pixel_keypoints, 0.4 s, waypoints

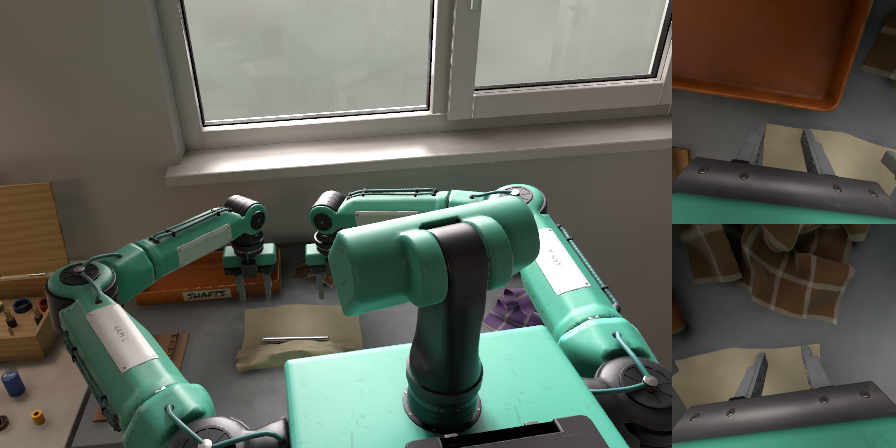R -5 153 1259, 4 85 52, 100 -7 3, 45. L -182 159 1264, 4 85 52, 100 -7 3, 47. Base. Camera 829, -4 -85 -52

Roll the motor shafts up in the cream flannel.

R501546506490612505518609505 L414552503435614503405617503
